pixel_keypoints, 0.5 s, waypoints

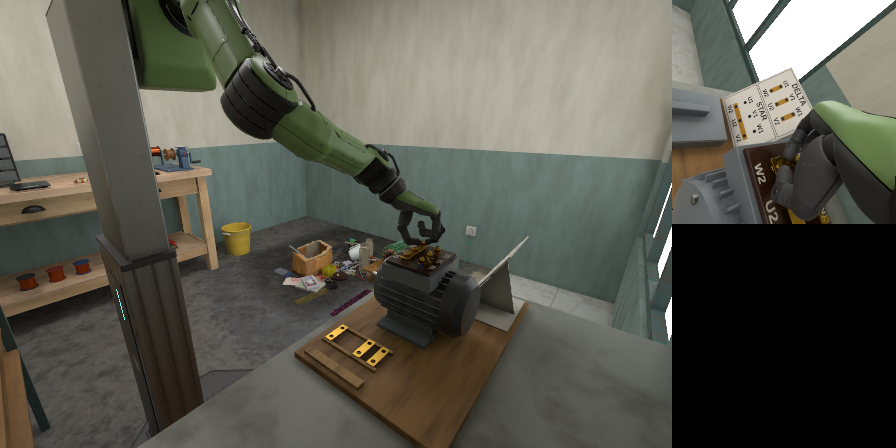R 200 53 706, 12 99 12, 99 -12 -2, 2, tips 17 35 105, 19 59 107, 7 44 67, -10 41 60. Base. Camera 469, -1 -95 -32

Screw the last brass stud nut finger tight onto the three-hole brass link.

R584456478581532510588534497t501504499i501493497m500500496r500501497 B500500500
